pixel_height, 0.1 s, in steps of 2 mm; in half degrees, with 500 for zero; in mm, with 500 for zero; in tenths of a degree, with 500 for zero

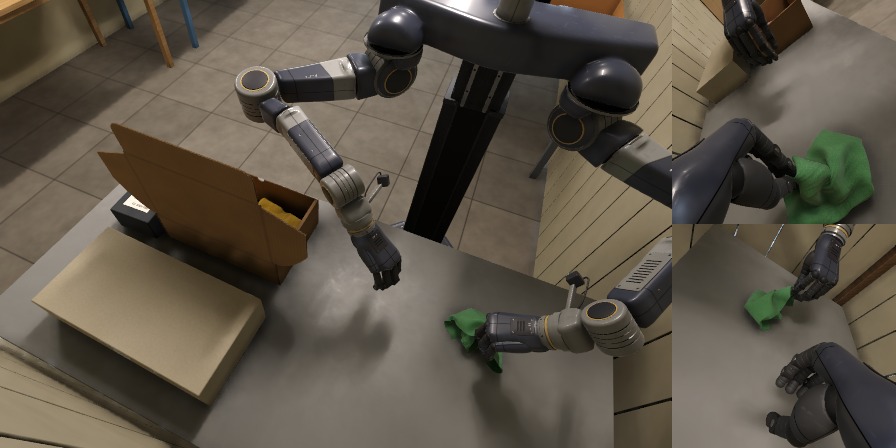R 124 744 412, 0 100 0, 73 0 -69, 30, tips 15 24 125, 21 69 125, 4 70 126, -13 70 122, -27 72 109. L 353 764 262, -1 100 0, 96 1 -30, 0, tips 13 -39 124, 22 -49 125, 5 -51 125, -13 -47 122, -28 -49 110. Base. Camera 1642, 3 81 59, 100 -4 0

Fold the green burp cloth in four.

R378269449500500500501t500500500i500500501l500500500 L497340442500502500500t507464481i496521490m500509495r500499500 B500500500
